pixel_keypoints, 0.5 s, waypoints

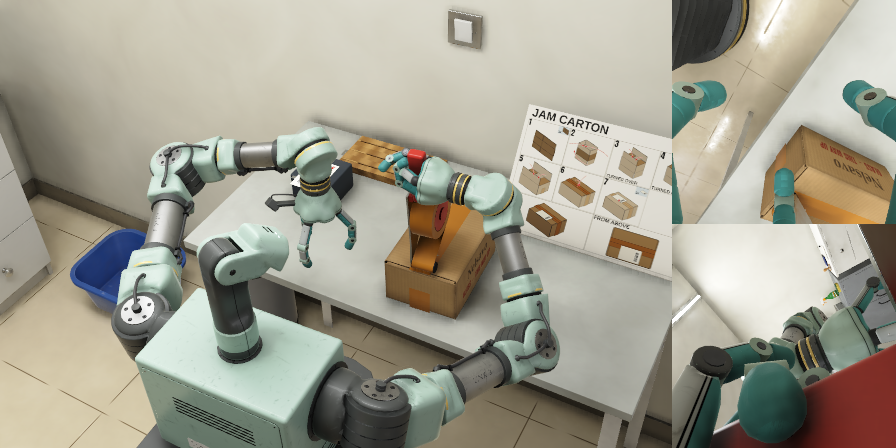R 88 -110 1662, -88 -27 39, -37 90 -22, 28, tips 0 0 136, -25 -14 89, 31 -21 69. L -31 43 1751, 6 76 64, -52 -53 67, 94, tips 0 55 147, 47 -27 147, -48 -28 147. Base. Camera 1380, -7 -75 -65

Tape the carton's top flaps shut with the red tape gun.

R599443503546408501540430503t500500500i536533433m449524451 L479463498470508499498554499t500500500i500500500m500500500 B500500500
